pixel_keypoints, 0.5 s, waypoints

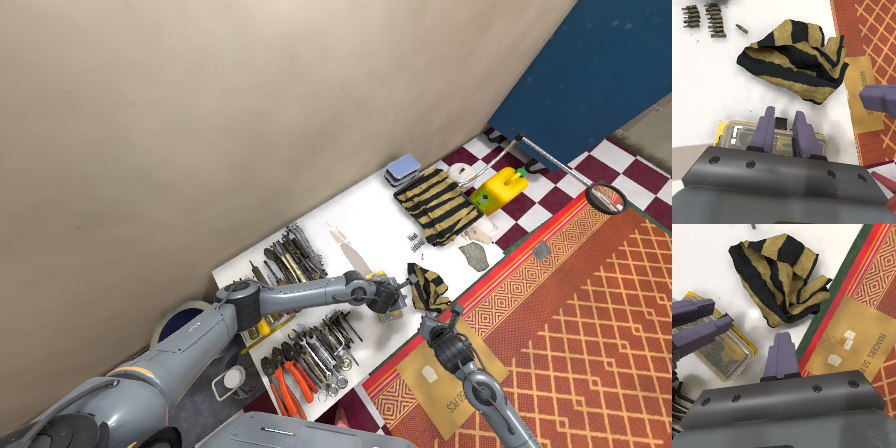R 303 309 735, 13 2 99, 95 29 -13, 0. L 226 240 788, 52 19 84, 31 87 -39, 27. Base. Camera 881, 0 -41 -91

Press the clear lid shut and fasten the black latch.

R602665500587637500593640500 L551604500565610500559590500 B500500500
